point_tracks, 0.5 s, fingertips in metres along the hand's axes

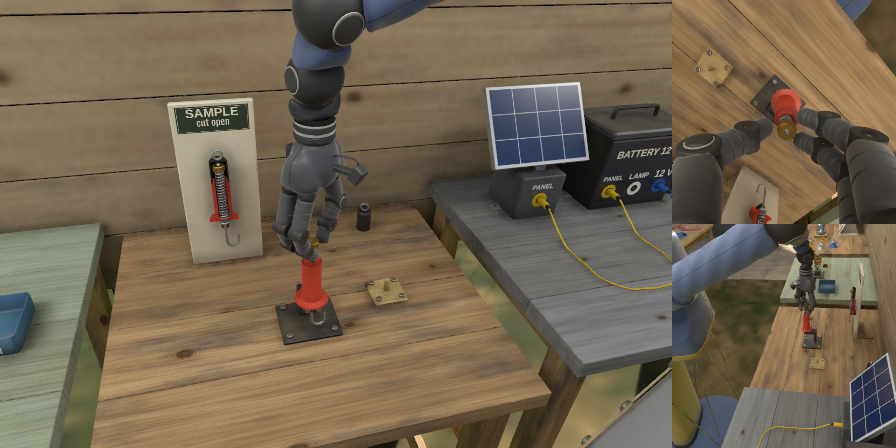R -36 24 792, -3 83 56, -59 44 -68, 24, tips 0 -24 176, 15 23 178, -15 22 178. Base. Camera 678, 3 -83 -56
0: (313.3, 172.2, 0.725)
1: (321.1, 232.0, 0.807)
2: (304.3, 244.6, 0.777)
3 thumb: (0.000, -0.024, 0.176)
4 index: (0.015, 0.023, 0.178)
5 middle: (-0.015, 0.022, 0.178)
base: (0.000, 0.000, 0.000)

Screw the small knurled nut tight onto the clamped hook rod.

0: (311.2, 171.7, 0.724)
1: (307.0, 230.2, 0.808)
2: (315.3, 245.5, 0.774)
5 middle: (-0.015, 0.023, 0.178)
